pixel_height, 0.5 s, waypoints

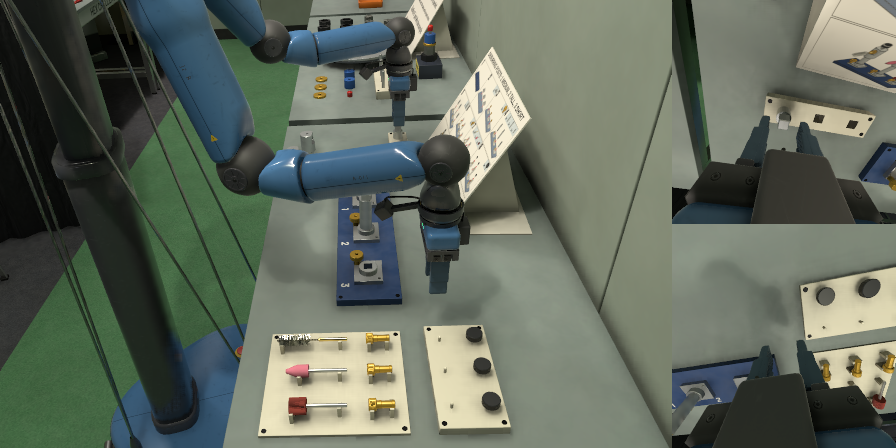R 137 617 716, 0 100 0, 0 0 -100, 36. L 134 625 1381, 0 100 0, -1 0 -100, 40. Base. Camera 707, -3 57 82, 100 5 0

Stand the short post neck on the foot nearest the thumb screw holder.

R435277090 L397124060 B500500500
